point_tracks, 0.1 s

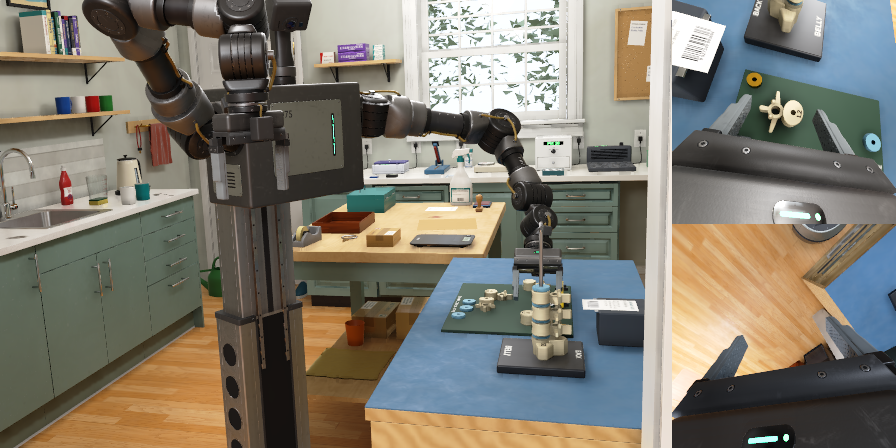R -135 -60 1186, 5 98 18, 74 -16 65, 110. L 479 170 1736, -17 82 -54, -96 0 29, 86. Base. Camera 577, -5 -98 -18
0: (246.7, 112.1, 1.165)
1: (218.5, 191.5, 1.144)
2: (283.5, 181.5, 1.228)
10: (536.7, 251.8, 1.801)
11: (512.8, 293.6, 1.752)
12: (559.1, 295.0, 1.720)
base: (0.000, 0.000, 0.000)

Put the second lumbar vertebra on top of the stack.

0: (246.9, 112.0, 1.165)
1: (218.7, 191.4, 1.144)
2: (283.7, 181.4, 1.229)
10: (536.8, 255.2, 1.799)
11: (512.9, 297.2, 1.750)
12: (559.2, 298.6, 1.719)
